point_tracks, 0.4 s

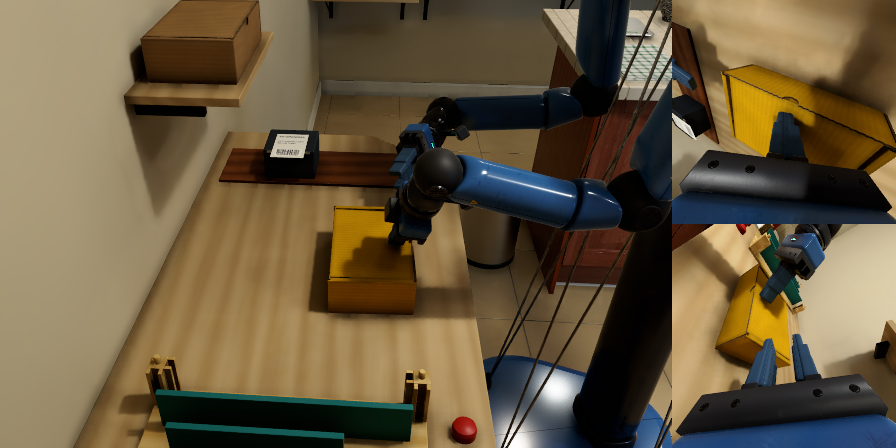R 128 -93 1230, -49 66 -57, -35 -74 -57, 25. L 113 26 1130, -19 46 86, -4 88 -48, 0. Base. Camera 755, 0 -82 -57
0: (423.3, 141.2, 1.298)
1: (402.1, 185.2, 1.243)
2: (395.6, 167.4, 1.217)
10: (416.2, 204.9, 1.026)
11: (396.3, 241.7, 1.125)
12: (396.2, 232.1, 1.134)
base: (0.000, 0.000, 0.000)

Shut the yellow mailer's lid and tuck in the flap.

0: (433.5, 146.6, 1.278)
1: (413.7, 191.9, 1.222)
2: (407.5, 174.0, 1.196)
10: (434.9, 215.5, 1.007)
11: (412.5, 253.1, 1.105)
12: (411.9, 241.6, 1.116)
base: (0.020, -0.017, -0.023)
